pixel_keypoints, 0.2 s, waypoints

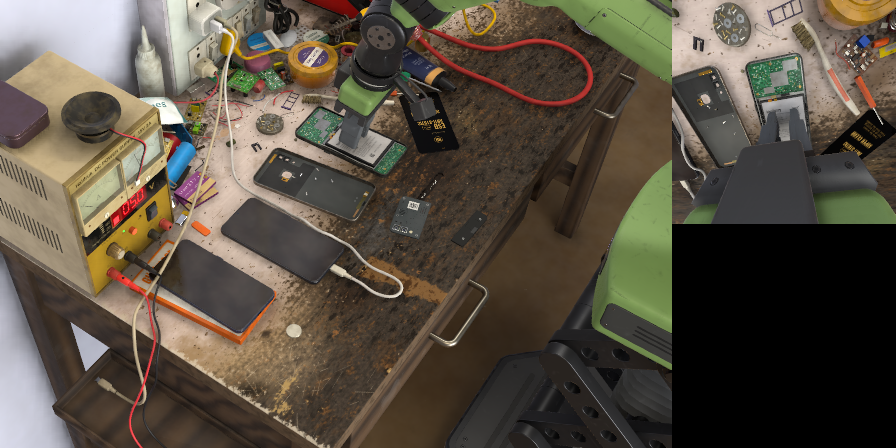R 27 -133 1375, -19 55 81, 51 -65 56, 18. Camera 1759, 4 -63 -77

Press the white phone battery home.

R541276485510387477535337494
